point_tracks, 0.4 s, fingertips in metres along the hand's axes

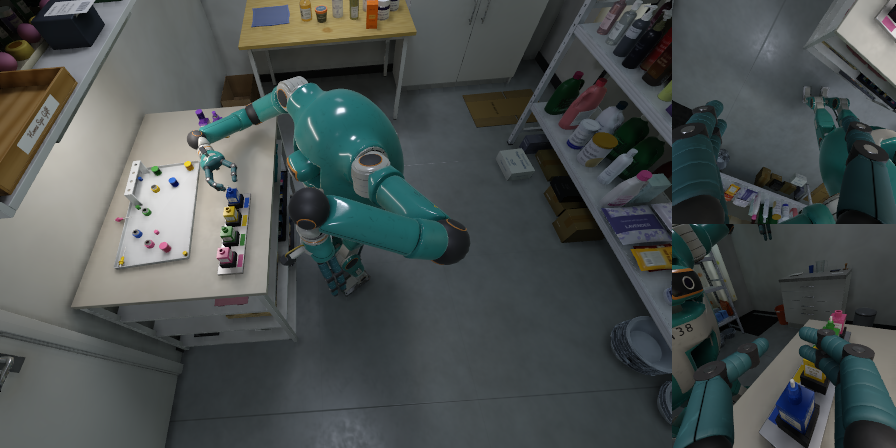R -391 -150 1129, 61 73 -31, -80 57 -19, 33, tips 0 -26 146, 12 24 147, -12 25 147. L -35 94 743, 5 52 85, -55 -70 46, 126, tips 0 75 145, 12 -74 147, -12 -74 147. Base. Camera 1874, -5 -52 -85
0: (210.4, 159.0, 1.166)
1: (232.8, 177.4, 1.134)
2: (220.1, 185.5, 1.124)
3 thumb: (0.000, -0.026, 0.146)
4 index: (0.012, 0.024, 0.147)
5 middle: (-0.012, 0.025, 0.147)
10: (315.0, 238.6, 0.640)
11: (304.6, 240.5, 0.776)
12: (337.5, 287.1, 0.710)
13 thumb: (0.000, 0.075, 0.145)
14 index: (0.012, -0.074, 0.147)
15 middle: (-0.012, -0.074, 0.147)
base: (0.000, 0.000, 0.000)

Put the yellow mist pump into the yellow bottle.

0: (211.4, 164.7, 1.108)
1: (240.6, 183.0, 1.104)
2: (228.9, 193.0, 1.091)
10: (315.0, 238.7, 0.640)
11: (304.5, 240.5, 0.776)
12: (337.4, 287.2, 0.709)
